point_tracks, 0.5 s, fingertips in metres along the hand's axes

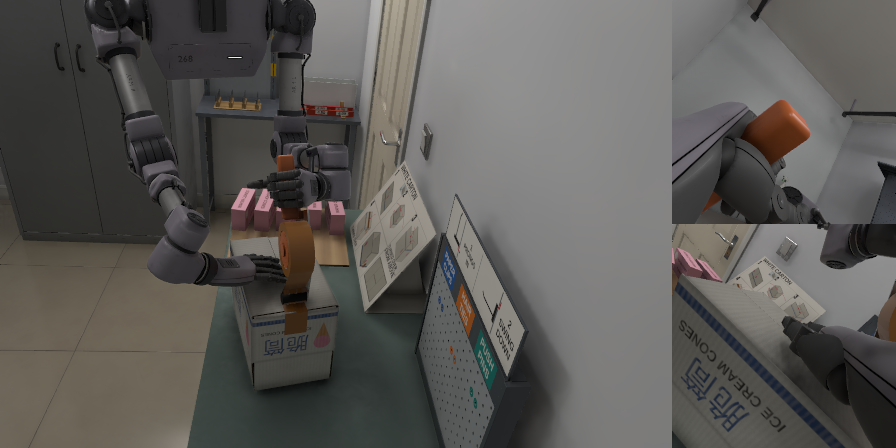R -200 154 1163, 17 73 66, 81 -48 33, 24, tips 56 103 74, 30 143 97, 5 143 111, -20 142 101, -44 122 85. L -157 -80 1043, -95 11 -31, -31 -1 95, 7, tips 15 -10 124, 20 -33 77, 5 -30 77, -10 -25 73, -24 -27 77. Base. Camera 1803, 8 -84 -53
0: (228.3, 254.8, 1.084)
1: (236.0, 297.6, 1.156)
2: (253.4, 287.0, 1.170)
3 thumb: (0.056, 0.103, 0.074)
4 index: (0.030, 0.143, 0.097)
5 middle: (0.005, 0.143, 0.111)
6 ring: (-0.020, 0.142, 0.101)
7 little: (-0.044, 0.122, 0.085)
10: (313.7, 177.4, 1.080)
11: (254.9, 183.0, 1.056)
12: (257.1, 182.1, 1.031)
13 thumb: (0.015, -0.010, 0.124)
14 index: (0.020, -0.033, 0.077)
15 middle: (0.005, -0.030, 0.077)
16 ring: (-0.010, -0.025, 0.073)
17 little: (-0.024, -0.027, 0.077)
base: (0.000, 0.000, 0.000)

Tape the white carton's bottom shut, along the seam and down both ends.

0: (203.7, 255.6, 1.069)
1: (208.6, 300.6, 1.137)
2: (228.9, 289.8, 1.155)
5 middle: (0.005, 0.152, 0.102)
6 ring: (-0.020, 0.145, 0.098)
10: (313.4, 178.5, 1.082)
11: (254.7, 183.8, 1.057)
12: (256.9, 183.2, 1.032)
14 index: (0.020, -0.033, 0.074)
15 middle: (0.005, -0.030, 0.070)
16 ring: (-0.010, -0.026, 0.068)
17 little: (-0.024, -0.026, 0.074)
